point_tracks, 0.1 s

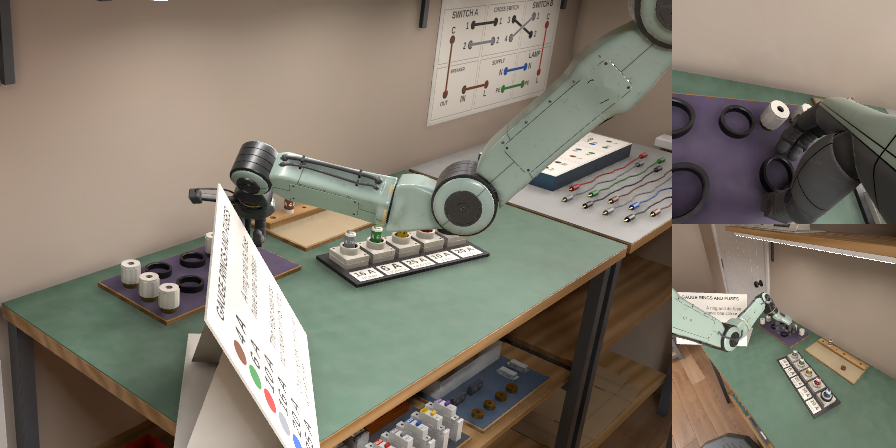R -182 71 1604, -8 92 39, -11 -39 91, 55, tips 20 19 149, 31 93 150, 8 94 150, -13 49 80. Base. Camera 723, 8 -92 -38
0: (239.6, 201.1, 1.558)
1: (237.3, 270.0, 1.570)
2: (237.1, 252.5, 1.639)
3: (0.020, 0.019, 0.149)
4: (0.031, 0.093, 0.150)
5: (0.008, 0.094, 0.150)
6: (-0.013, 0.049, 0.080)
base: (0.000, 0.000, 0.000)

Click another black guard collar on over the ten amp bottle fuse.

0: (239.8, 202.6, 1.559)
1: (237.3, 271.4, 1.571)
2: (237.1, 253.8, 1.640)
3: (0.019, 0.018, 0.148)
